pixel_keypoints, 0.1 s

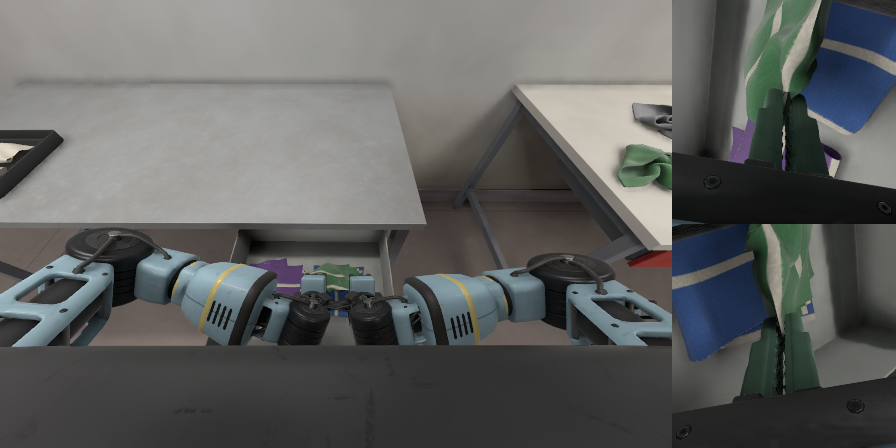R 46 161 583, -7 -3 100, 0 -100 -3, 4. L -39 159 583, 6 -4 100, 1 100 4, 5. Base. Head 0 55. Camera 1308, 0 -57 -82

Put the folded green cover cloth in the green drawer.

R526623500517606500517587500 L476622500484605500484585500 B500500500 E500500
